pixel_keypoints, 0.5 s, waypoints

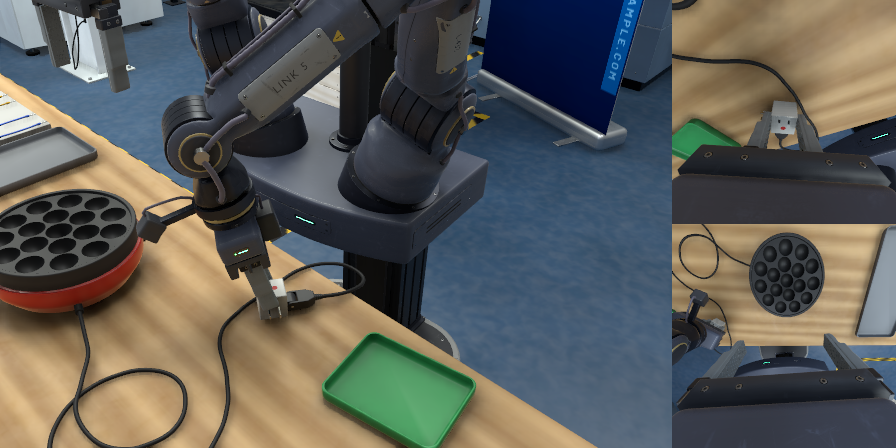R -293 -185 744, -1 82 58, -78 -37 51, 110. L -88 79 781, 25 76 61, -23 -56 80, 34. Camera 552, 1 -82 -58

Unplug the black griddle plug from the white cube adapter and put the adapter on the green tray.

R246130503290293514243266484 L396473491427568488432603497
